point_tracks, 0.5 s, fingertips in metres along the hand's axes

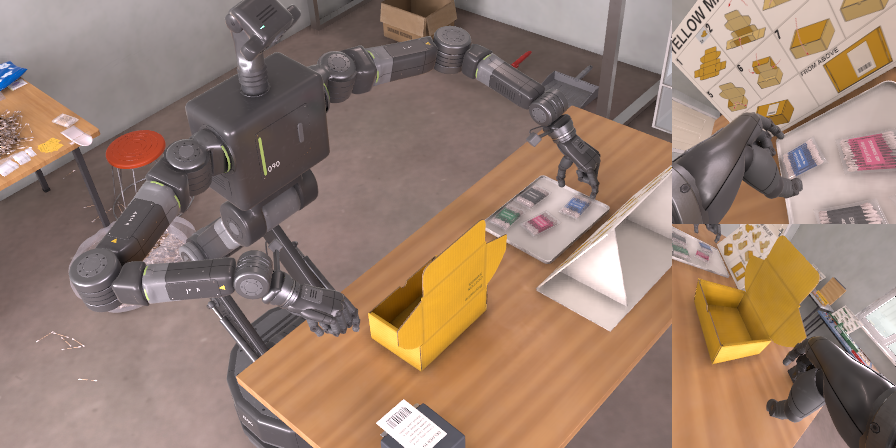R 3 210 1590, 29 72 63, 95 -15 -26, 39, tips 15 9 124, 15 84 125, 6 44 74, -10 40 66, -22 39 59. L 601 -88 1975, 10 75 66, -76 -37 53, 46, tips 15 -5 124, 15 -89 125, 6 -44 74, -10 -40 66, -21 -39 60. Base. Camera 1381, -11 -74 -66
0: (318.4, 287.4, 1.514)
1: (322.3, 329.4, 1.597)
2: (350.5, 325.9, 1.582)
3 thumb: (0.015, 0.009, 0.124)
4 index: (0.015, 0.084, 0.125)
5 middle: (0.006, 0.044, 0.074)
6 ring: (-0.010, 0.040, 0.066)
7 little: (-0.022, 0.039, 0.059)
10: (581.5, 148.5, 1.897)
11: (564.4, 183.1, 1.993)
12: (588.8, 192.1, 1.958)
13 thumb: (0.015, -0.005, 0.124)
14 index: (0.015, -0.089, 0.125)
15 middle: (0.006, -0.044, 0.074)
16 ring: (-0.010, -0.040, 0.066)
17 little: (-0.021, -0.039, 0.060)
base: (0.000, 0.000, 0.000)

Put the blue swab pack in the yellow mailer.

0: (318.4, 287.4, 1.514)
1: (322.4, 329.4, 1.597)
2: (350.5, 325.9, 1.582)
3 thumb: (0.015, 0.010, 0.124)
7 little: (-0.021, 0.039, 0.059)
10: (580.4, 162.7, 1.924)
11: (563.7, 195.9, 2.021)
12: (587.3, 205.4, 1.985)
13 thumb: (0.015, -0.006, 0.124)
14 index: (0.015, -0.088, 0.125)
15 middle: (0.006, -0.044, 0.073)
